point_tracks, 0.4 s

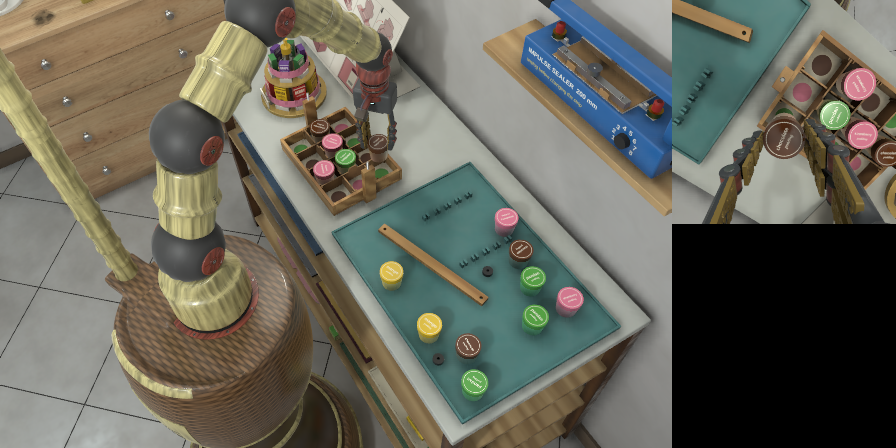R 103 -207 1630, 9 57 82, -93 -25 28, 52. Base. Camera 2199, -8 -57 -82
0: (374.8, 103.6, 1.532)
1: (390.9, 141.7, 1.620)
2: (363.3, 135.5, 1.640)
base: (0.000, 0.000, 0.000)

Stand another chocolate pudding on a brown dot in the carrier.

0: (331.6, 95.4, 1.552)
1: (348.8, 133.3, 1.641)
2: (323.3, 127.4, 1.660)
